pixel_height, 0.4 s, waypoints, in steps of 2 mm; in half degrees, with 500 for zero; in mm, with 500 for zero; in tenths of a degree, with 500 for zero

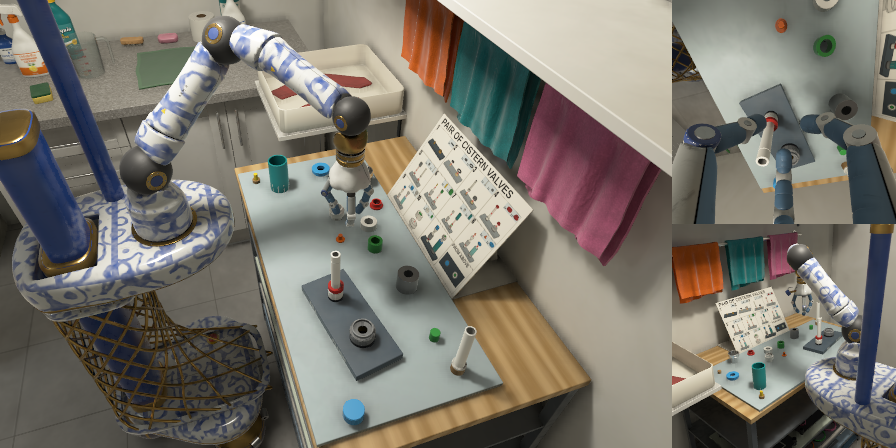R 31 745 804, 0 100 -2, 90 0 -44, 40, tips 0 -29 146, 24 14 146, -24 13 146. Base. Camera 1815, 0 70 72, 100 0 0

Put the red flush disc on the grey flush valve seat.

R365190511501469500504t500499501i502501501m497501501 B500500500
